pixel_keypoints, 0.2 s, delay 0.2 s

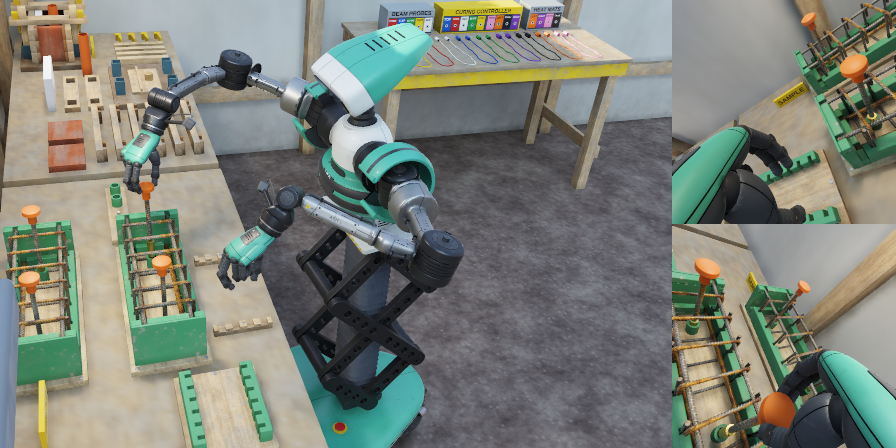R -490 -100 1905, -5 83 56, -54 45 -72, 33, tips 22 22 124, 19 71 125, 5 69 125, -11 43 56, -21 38 54. L -207 120 1625, -7 83 55, 88 -21 43, 41, tips 15 -19 125, 24 -74 125, 6 -74 126, -9 -40 65, -21 -39 60. Base. Camera 1284, 7 -83 -55

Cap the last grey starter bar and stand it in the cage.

R306384503315440500305450505t500553471i501469488m501474488r500500499l501500500 L405513500417575499395584501t500500500i500500500r500500500l500500499 B500500500
